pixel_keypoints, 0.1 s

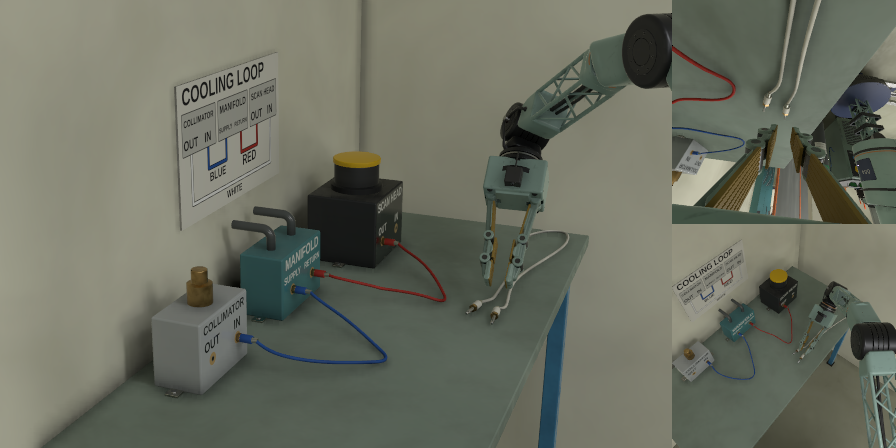R 315 94 1938, -24 87 -44, 95 11 -30, 28. Base. Camera 787, 1 -95 -32

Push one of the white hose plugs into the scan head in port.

R672493500649572501674576501 B500500500
